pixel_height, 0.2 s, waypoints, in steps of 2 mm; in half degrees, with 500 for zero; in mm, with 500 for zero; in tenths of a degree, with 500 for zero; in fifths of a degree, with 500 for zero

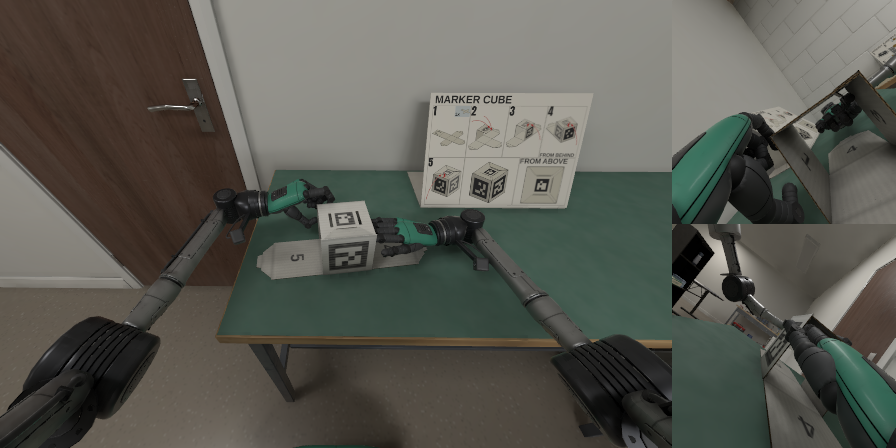R 98 449 351, -72 69 -11, -68 -73 -10, 18, tips 56 104 74, 27 143 97, 4 130 119, -15 126 113, -36 116 93. L -24 388 440, 78 61 11, -61 79 -10, 27, tips 17 -18 106, 16 -76 107, 6 -44 75, -10 -40 67, -21 -39 60. Base. Head 0 34. Camera 1257, 0 69 72, 100 0 0

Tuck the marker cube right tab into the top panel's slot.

R372259404500500500501t500500500i500500500m500500500r500501500l500501500 L325213435500500500499t500500500i500500500m499500500r500499500l499501501 E500500
